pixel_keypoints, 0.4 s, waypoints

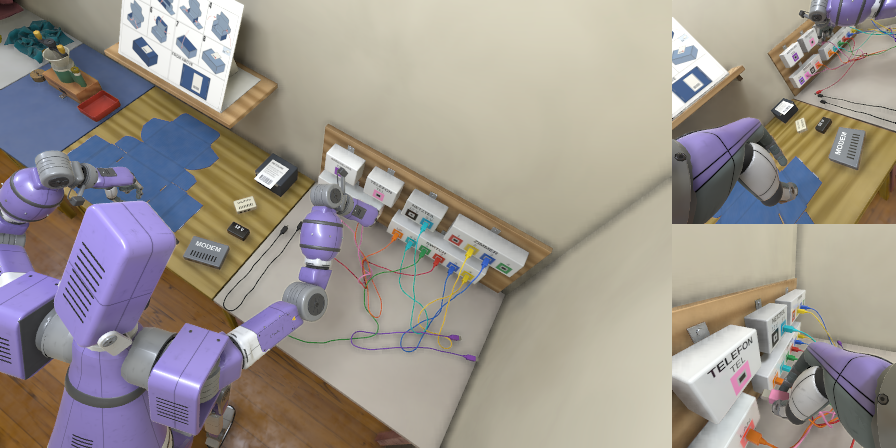R 103 -37 1244, 16 2 99, 87 46 -15, 4, tips 16 33 124, 16 59 125, 7 45 63, -10 43 56. L -591 -72 1122, -10 50 86, -77 51 -38, 15, tips 15 -25 124, 15 -68 125, 6 -43 75, -10 -40 67. Base. Camera 1251, 10 -50 -86

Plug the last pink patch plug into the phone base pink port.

R527464492532468491536471491t501513496i502487496m500500501r500500501 L279423500288467498302456501t500501500i501500500m500500500r500500500 B500500500
